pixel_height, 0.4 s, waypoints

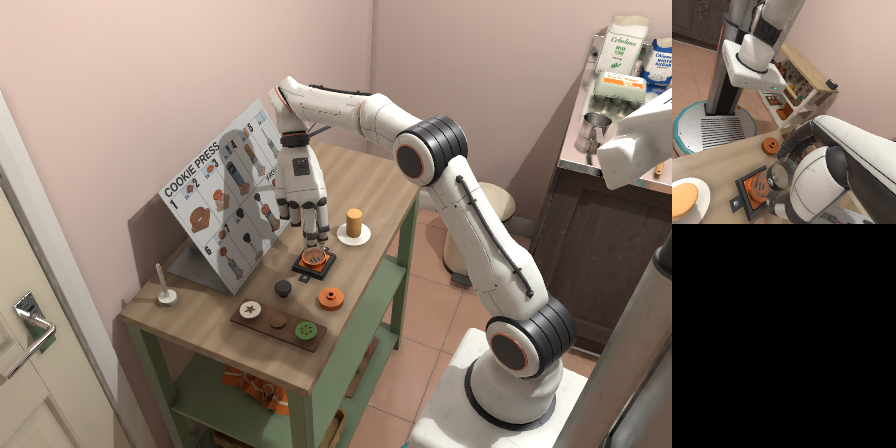R -53 931 993, 1 100 0, 17 0 -98, 56, tips 21 28 176, 34 105 178, 8 107 177, -15 58 85, -31 57 77. Base. Camera 1057, 0 68 73, 100 0 0

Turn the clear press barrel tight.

R312225126500480500501t500499500i500501500m500499500r501498506l501499506 B500500500
